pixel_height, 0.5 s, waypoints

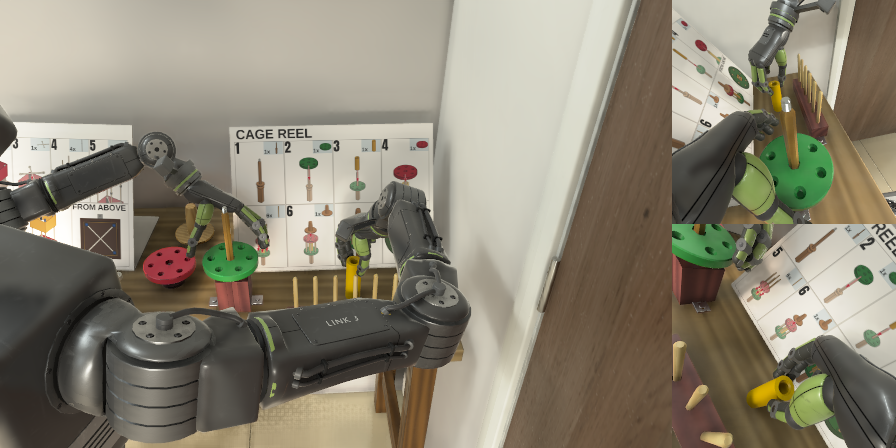R 43 752 876, 0 100 0, -55 0 83, 23, tips 15 27 125, 24 65 126, 7 65 126, -10 40 66, -21 39 60. L -196 710 865, 10 87 -48, -98 1 -20, 96, tips 15 21 118, 21 -118 117, 4 -114 121, -13 -112 119, -27 -108 100. Base. Camera 836, 1 60 80, 100 -1 0

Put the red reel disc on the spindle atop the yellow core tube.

R353264082500500500482t505538483i496478491m499483491r500500495l501501496 L202230146516476506500t501502499i500502501m499497498r500495498l499494495 B500500500
